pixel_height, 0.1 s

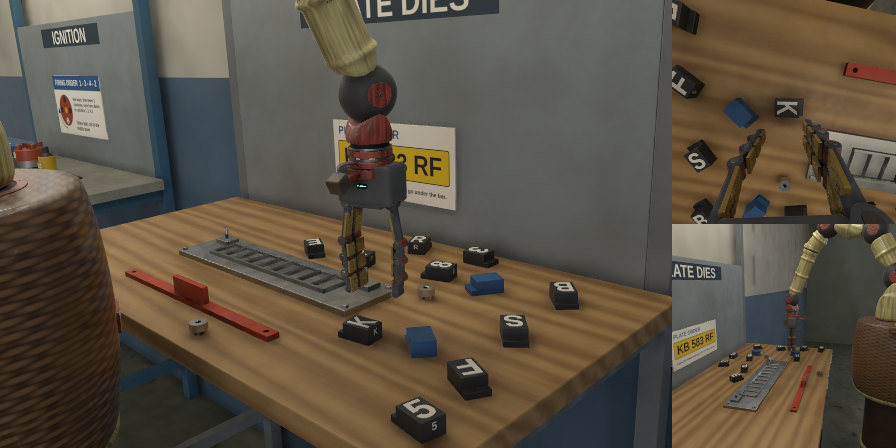R 40 356 951, 0 100 0, -82 0 57, 60. Base. Camera 440, -2 27 96, 100 6 0

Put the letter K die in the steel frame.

R362293071500507501510 B500500500
